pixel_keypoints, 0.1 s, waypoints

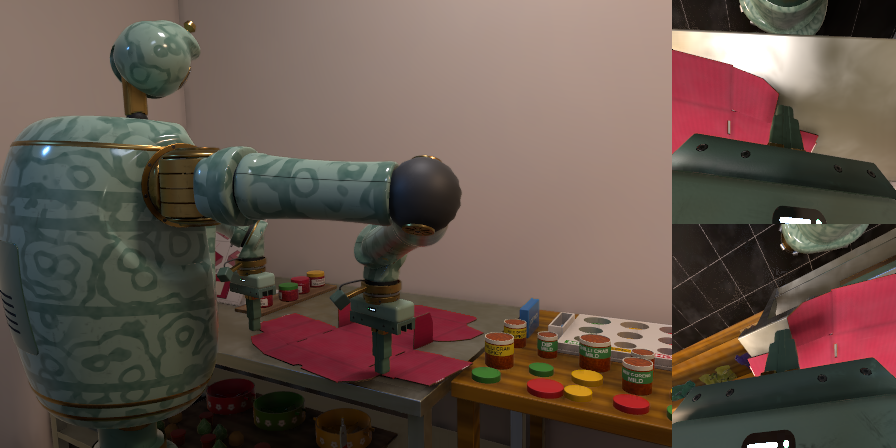R 81 248 978, 2 99 14, -69 -8 72, 0. L -183 227 1253, 4 99 12, -70 -6 71, 0. Base. Camera 1273, -4 -99 -12

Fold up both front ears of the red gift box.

R548626497554728496543722500 L413581506415657506420660506 B500500500
